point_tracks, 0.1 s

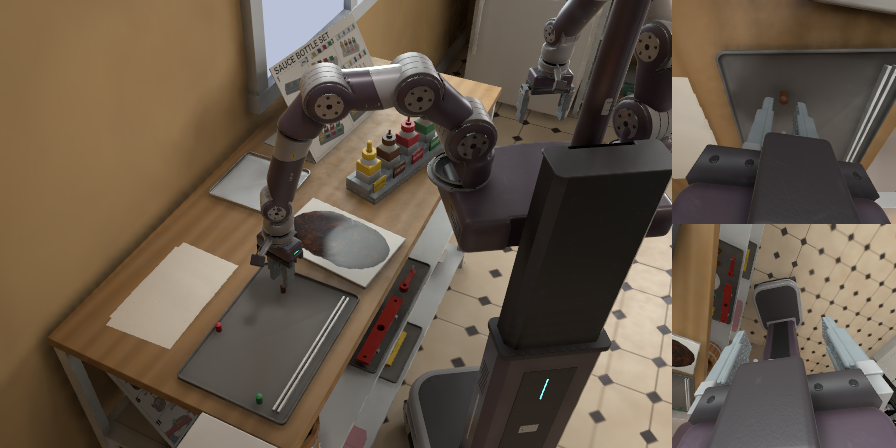R 511 -273 1622, 0 73 68, 99 -8 9, 94. L -124 120 1496, 0 73 68, 80 41 -44, 28. Base. Camera 1165, 0 -73 -68
0: (550.6, 70.8, 1.541)
1: (517.5, 115.2, 1.617)
2: (561.6, 112.2, 1.627)
10: (278.0, 237.6, 1.414)
11: (289.2, 279.8, 1.485)
12: (273.2, 270.5, 1.506)
base: (0.000, 0.000, 0.000)

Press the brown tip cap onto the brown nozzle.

0: (550.7, 70.8, 1.541)
1: (517.7, 115.1, 1.618)
2: (561.7, 112.2, 1.628)
10: (278.6, 237.9, 1.415)
11: (289.4, 280.4, 1.485)
12: (273.5, 271.0, 1.507)
